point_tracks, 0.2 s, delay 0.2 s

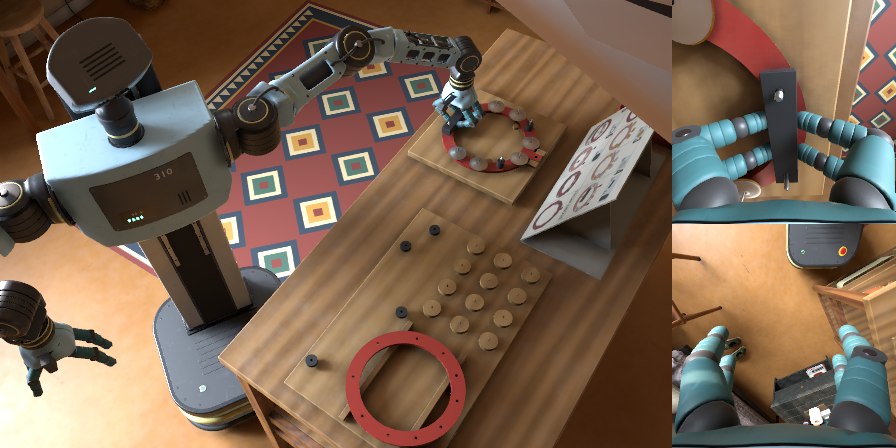R -473 256 1134, 7 58 81, 91 -36 18, 112, tips 19 -66 131, 19 66 131, -19 66 131, -19 -66 131. L 320 -270 1672, 8 59 81, -75 -50 43, 19, tips 19 16 109, 19 -19 108, -19 -16 108, -19 19 108. Base. Camera 1248, -7 -58 -81
0: (40.7, 336.8, 1.037)
1: (34.1, 380.9, 1.123)
2: (106.9, 351.2, 1.146)
3: (0.019, -0.066, 0.131)
4: (0.019, 0.066, 0.131)
5: (-0.019, 0.066, 0.131)
6: (-0.019, -0.066, 0.131)
10: (459.9, 86.3, 1.575)
11: (450.1, 117.7, 1.680)
12: (462.3, 124.0, 1.663)
13: (0.019, 0.016, 0.109)
14: (0.019, -0.019, 0.108)
15: (-0.019, -0.016, 0.108)
16: (-0.019, 0.019, 0.108)
base: (0.000, 0.000, 0.000)

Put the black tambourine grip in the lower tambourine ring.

0: (40.6, 336.9, 1.037)
1: (34.1, 380.9, 1.123)
2: (106.8, 351.3, 1.146)
10: (459.9, 86.8, 1.575)
11: (450.4, 118.3, 1.680)
12: (462.0, 124.3, 1.664)
13: (0.019, 0.016, 0.108)
14: (0.019, -0.019, 0.107)
15: (-0.019, -0.016, 0.109)
16: (-0.019, 0.018, 0.108)
